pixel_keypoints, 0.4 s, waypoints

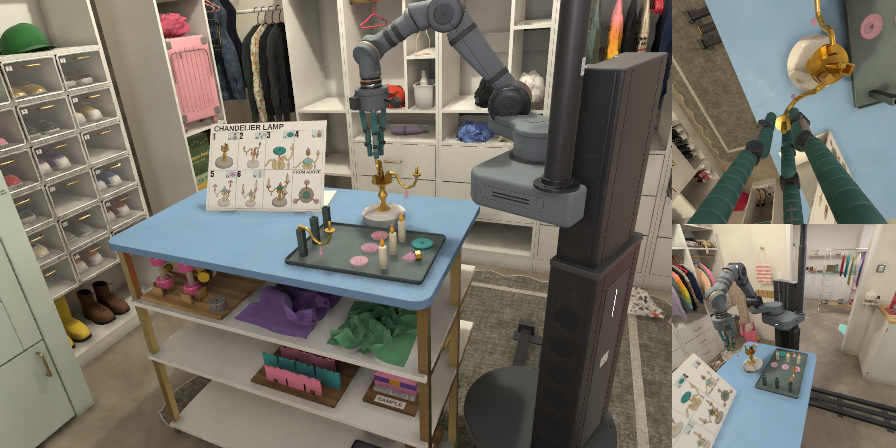R 124 -223 1478, 10 91 41, -1 41 -91, 24. Base. Camera 599, -9 -91 -41

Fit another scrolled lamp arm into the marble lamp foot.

R537343503539397496539401511 B500500500
